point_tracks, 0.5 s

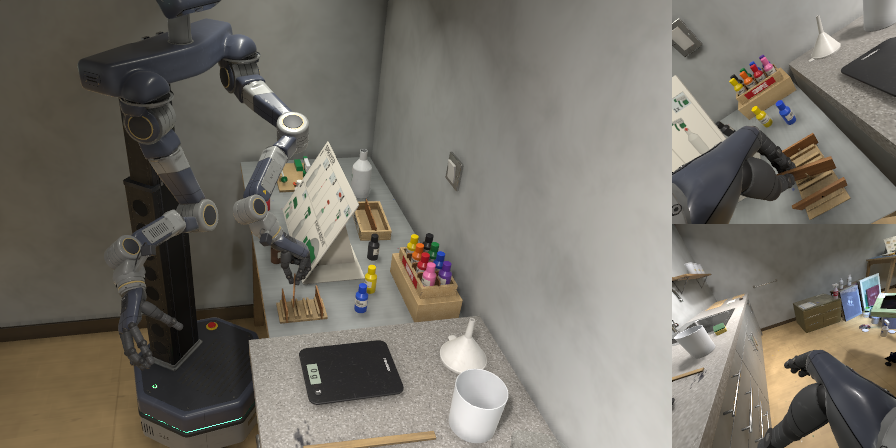R -383 264 1269, 68 71 16, -33 49 -81, 96, tips 15 -12 123, 21 106 124, 4 106 125, -13 107 122, -28 104 102. L -111 150 1553, -3 91 42, -98 6 -21, 0, tips 14 -38 125, 24 -51 126, 6 -55 125, -10 -43 57, -21 -41 52. Base. Camera 1067, 6 -84 -54
0: (122.4, 304.5, 1.250)
1: (176.9, 325.1, 1.315)
2: (147.1, 359.6, 1.222)
3: (0.015, -0.012, 0.123)
4: (0.021, 0.106, 0.124)
5: (0.004, 0.106, 0.125)
6: (-0.013, 0.107, 0.122)
7: (-0.028, 0.104, 0.102)
10: (294.3, 238.7, 1.503)
11: (290.7, 278.5, 1.551)
12: (298.0, 277.9, 1.555)
13: (0.014, -0.038, 0.125)
14: (0.024, -0.051, 0.126)
15: (0.006, -0.055, 0.125)
16: (-0.010, -0.043, 0.057)
17: (-0.021, -0.041, 0.052)
base: (0.000, 0.000, 0.000)

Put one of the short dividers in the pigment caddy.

0: (122.5, 304.3, 1.250)
1: (177.0, 325.0, 1.316)
2: (147.2, 359.5, 1.222)
10: (299.3, 235.2, 1.498)
11: (296.3, 275.3, 1.547)
12: (303.7, 274.7, 1.550)
13: (0.017, -0.047, 0.122)
14: (0.023, -0.049, 0.124)
15: (0.006, -0.052, 0.124)
17: (-0.021, -0.040, 0.053)
